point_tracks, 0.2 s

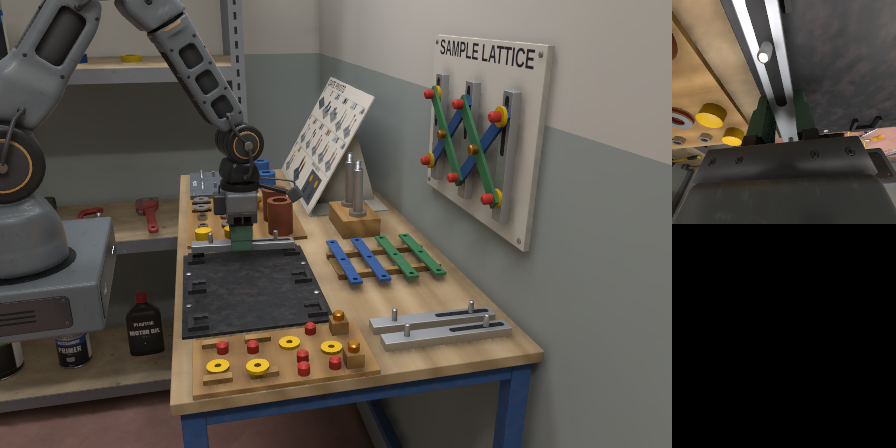R -178 31 1082, -4 94 34, 23 34 -91, 25. Base. Camera 440, 0 -94 -34
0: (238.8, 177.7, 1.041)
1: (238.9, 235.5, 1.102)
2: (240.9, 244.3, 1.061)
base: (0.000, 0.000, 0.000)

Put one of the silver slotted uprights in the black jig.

0: (238.4, 180.0, 1.042)
1: (239.0, 240.1, 1.091)
2: (239.9, 244.0, 1.073)
